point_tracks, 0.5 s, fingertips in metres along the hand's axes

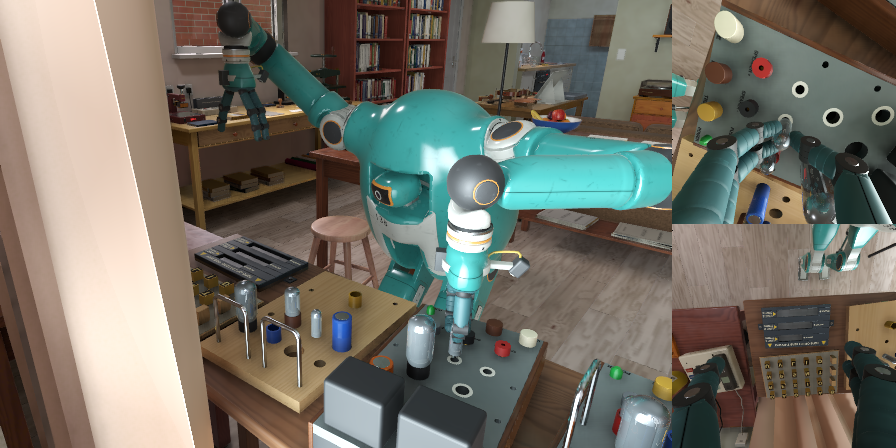R -220 -218 1114, -1 93 36, 75 24 -61, 126, tips 0 -75 146, 12 74 147, -12 74 147. L 182 158 720, 1 90 44, -23 43 -88, 6, tips 0 13 144, 12 -10 146, -12 -11 146. Base. Camera 520, 1 -93 -36
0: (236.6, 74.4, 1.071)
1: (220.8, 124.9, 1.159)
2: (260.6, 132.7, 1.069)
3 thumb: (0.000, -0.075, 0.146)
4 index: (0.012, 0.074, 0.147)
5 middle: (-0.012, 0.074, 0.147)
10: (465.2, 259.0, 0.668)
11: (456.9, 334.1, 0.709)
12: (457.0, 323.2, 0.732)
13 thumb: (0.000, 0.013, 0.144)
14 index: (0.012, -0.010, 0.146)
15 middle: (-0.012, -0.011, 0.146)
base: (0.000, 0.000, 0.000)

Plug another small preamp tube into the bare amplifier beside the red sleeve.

0: (236.6, 74.3, 1.071)
1: (220.8, 124.8, 1.159)
2: (260.6, 132.5, 1.069)
10: (464.3, 267.5, 0.672)
11: (456.1, 340.3, 0.716)
12: (456.3, 331.9, 0.733)
13 thumb: (0.000, -0.016, 0.127)
14 index: (0.012, 0.012, 0.133)
15 middle: (-0.012, 0.014, 0.133)
